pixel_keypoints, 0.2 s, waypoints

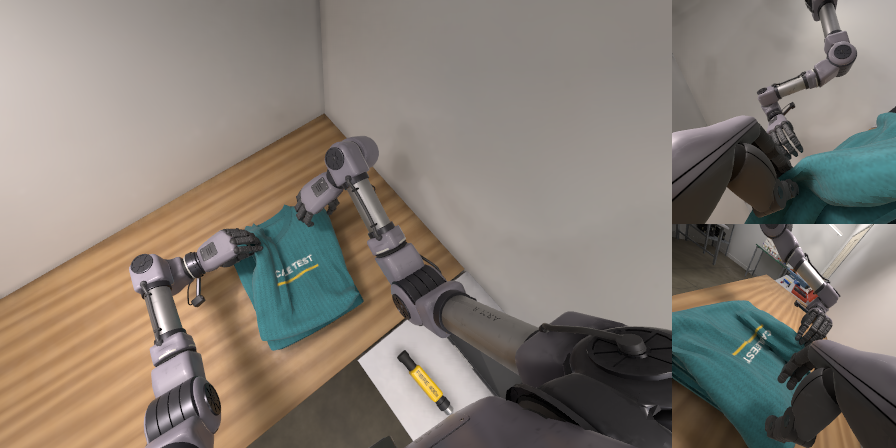R -44 -21 793, -5 39 92, -88 43 -22, 44, tips 15 18 124, 23 76 125, 5 77 125, -13 77 122, -34 77 109. L -207 62 767, 66 -11 74, -57 57 59, 3, tips 15 -29 123, 20 -48 125, 5 -48 126, -11 -48 122, -28 -48 109. Base. Camera 1678, 0 -36 -93

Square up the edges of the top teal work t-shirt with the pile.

R483455500492481499473493501t500500500i500500500m500500500r500500500l500500500 L379546509421536503424531509t504465484i498522488m500512492r500500500l500500500 B500500500
